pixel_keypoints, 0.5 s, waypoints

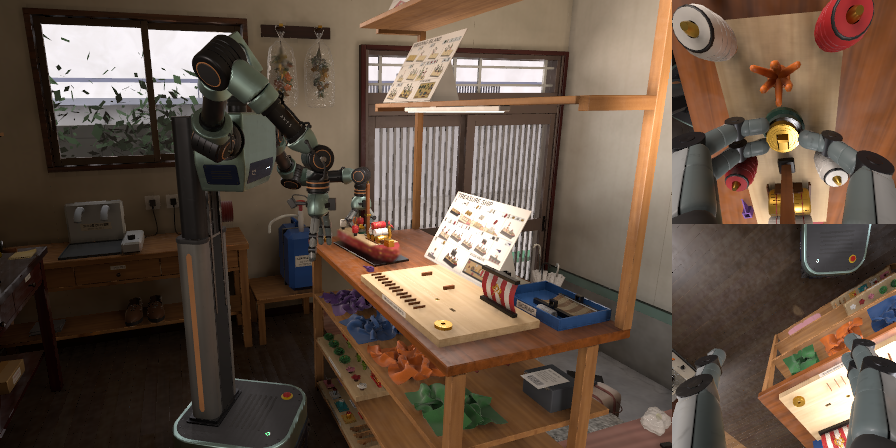R -45 61 1236, 1 97 24, 19 -23 95, 126, tips 0 -75 146, 12 74 147, -12 74 147. L 110 21 2045, 1 97 23, 95 -9 31, 27, tips 0 23 129, 12 -22 131, -12 -22 130. Base. Camera 593, -1 -97 -24

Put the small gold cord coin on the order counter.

R481466500 L524461499528502498520502500t500498500i500503499m500501500 B500500500
